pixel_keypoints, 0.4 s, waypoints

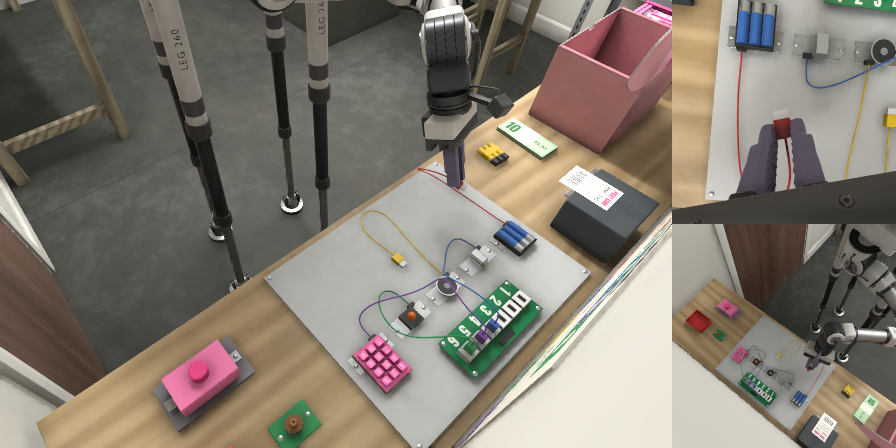R 205 -82 755, 21 82 53, -52 56 -65, 14. Base. Camera 632, 2 -61 -79

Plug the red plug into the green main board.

R670316377645424393646433398
